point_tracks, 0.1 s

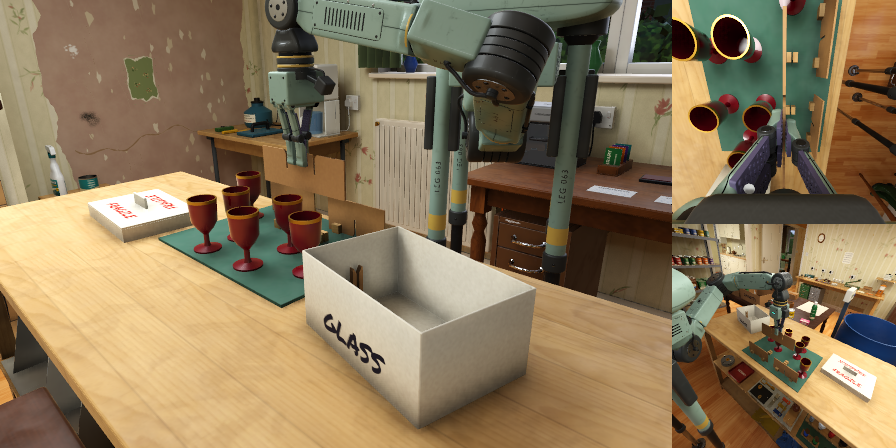R -65 -124 874, 2 94 34, 71 -26 65, 2. Base. Camera 1208, -3 -94 -34
0: (295.8, 86.4, 0.833)
1: (294.6, 155.9, 0.867)
2: (303.8, 153.9, 0.881)
base: (0.000, 0.000, 0.000)

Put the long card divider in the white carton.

0: (302.8, 79.3, 0.784)
1: (301.8, 153.1, 0.819)
2: (310.6, 151.3, 0.831)
